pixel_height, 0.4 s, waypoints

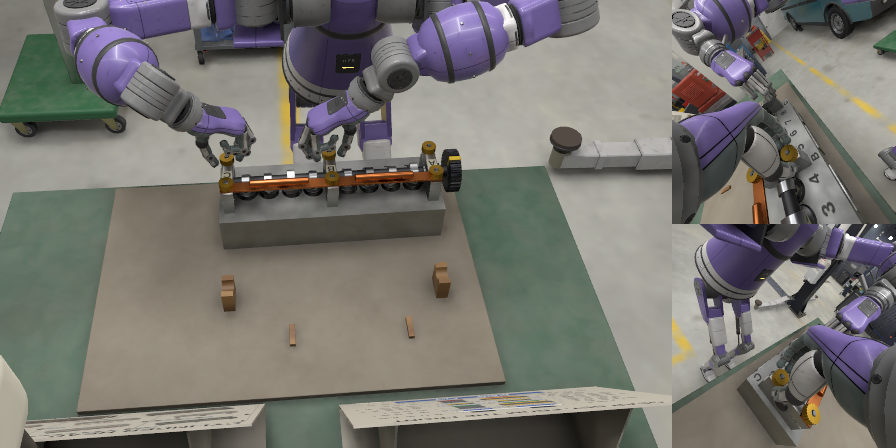R -189 849 889, 0 100 0, 88 -1 47, 29, tips 14 24 124, 24 68 126, 7 69 126, -10 41 65. L -3 849 904, 0 100 0, 100 0 9, 30, tips 15 -24 124, 23 -69 126, 6 -69 125, -10 -40 66. Base. Camera 1001, 1 76 65, 100 -1 0

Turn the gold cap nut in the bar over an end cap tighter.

R225155152500475500499t500500500i500500500m500500500r500500500 L328149154500475500501t500500500i500500500m500500500r500500500 B500500500
